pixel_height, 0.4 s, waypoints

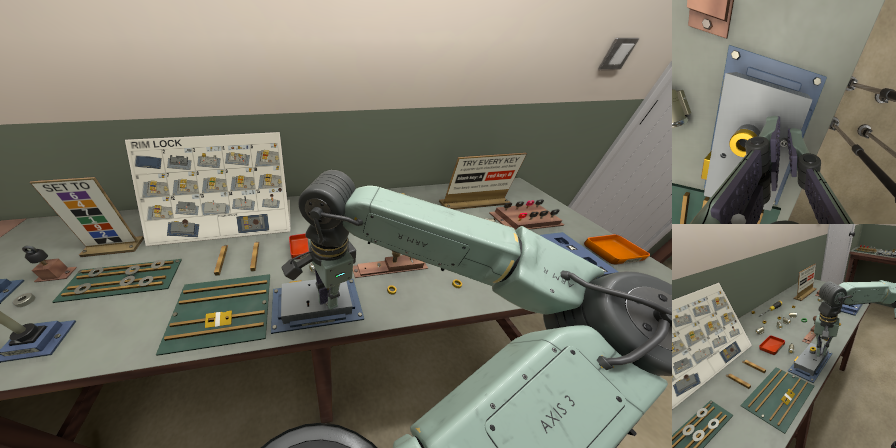R -11 437 306, 0 100 0, 44 0 -90, 8. Base. Camera 491, 0 61 79, 100 0 0

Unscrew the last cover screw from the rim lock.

R331299054500589500515 B500500500
